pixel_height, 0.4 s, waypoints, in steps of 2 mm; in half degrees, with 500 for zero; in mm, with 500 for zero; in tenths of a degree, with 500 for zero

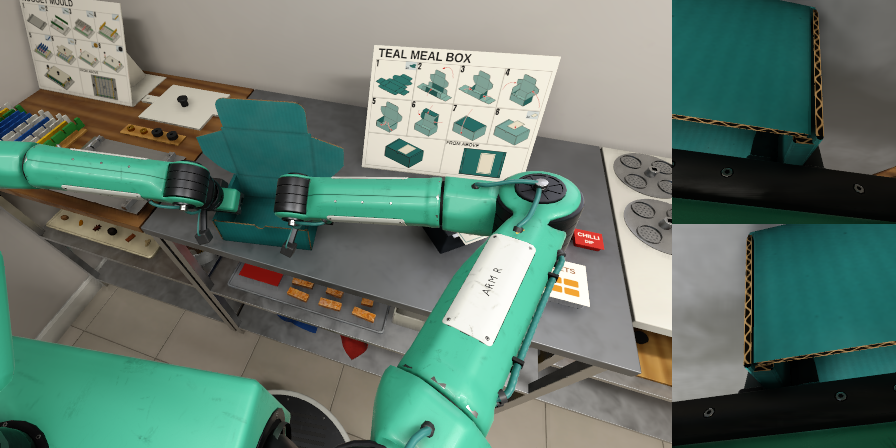R -71 634 489, 8 88 47, -99 0 17, 10. L -279 636 523, 7 89 44, -99 0 16, 9. Base. Camera 1521, -3 80 59, 100 3 0

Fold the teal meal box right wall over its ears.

R316218440500501499497 L232210440502500500497 B500500500
